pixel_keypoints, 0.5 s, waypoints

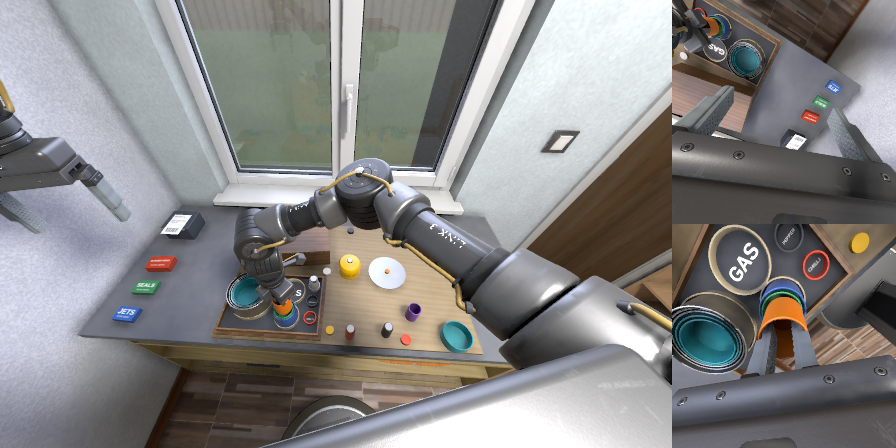R -161 221 650, 0 69 72, 78 45 -43, 19. L -413 -9 361, 0 69 72, -98 16 -15, 110. Base. Camera 775, 0 -69 -72

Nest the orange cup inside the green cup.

R435581502438605505449620500 L166386501
